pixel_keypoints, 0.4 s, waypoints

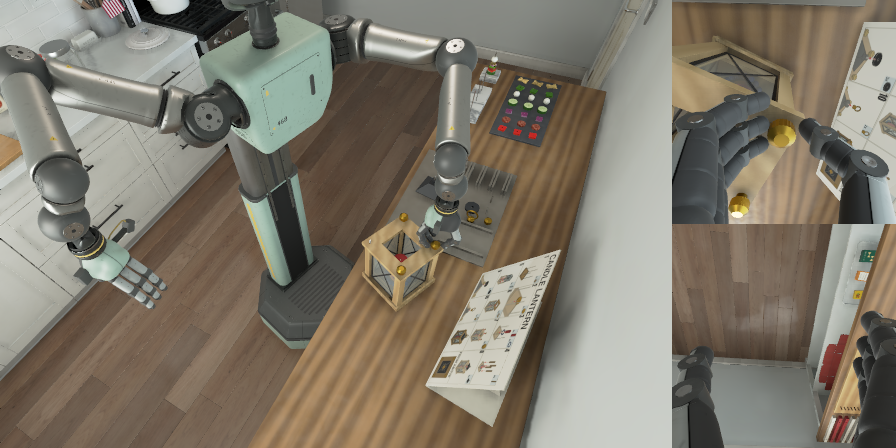R -459 135 893, 6 61 79, 94 23 -25, 126, tips 0 -75 145, 23 74 147, 0 74 147, -23 74 147. L 290 49 1154, 6 61 79, 85 38 -36, 26, tips 0 23 145, 23 -21 147, 0 -21 147, -23 -21 146. Base. Camera 1188, -6 -60 -80

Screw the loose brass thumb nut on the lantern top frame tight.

R264546500266577500319603500m500500500r500500500 L603484501606519512589528490t500501500i500500500m500500500r500499500 B500500500
